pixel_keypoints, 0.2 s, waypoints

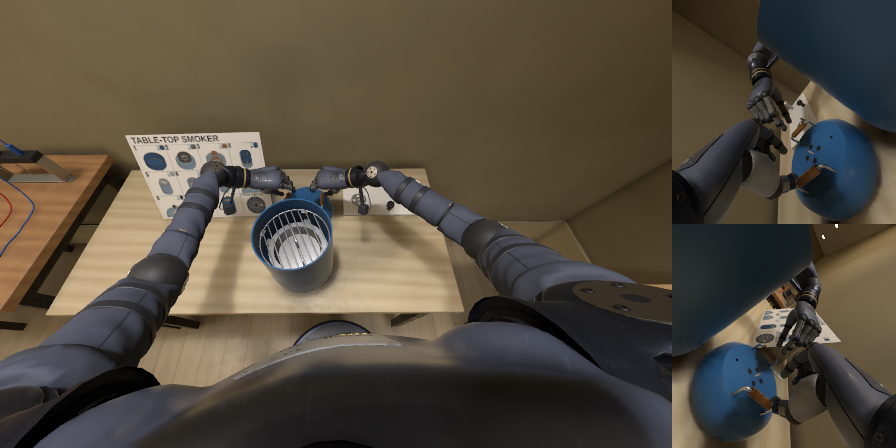R -53 -109 765, -35 17 92, -93 -17 -32, 18, tips 15 24 124, 15 70 125, 6 44 74, -10 40 66, -21 39 59. L -168 -109 765, 35 17 92, -93 18 32, 18, tips 15 -23 125, 15 -70 125, 6 -44 74, -10 -40 66, -22 -39 60. Base. Head -10 60. Camera 738, 0 -50 -87

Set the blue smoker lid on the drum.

R495432499490453502476448497t500500500i500500500m500500499r500500500l500500500 L428433499444454502456449498t500500500i500500500m500500500r500500501l500500500 B500500500 E501499
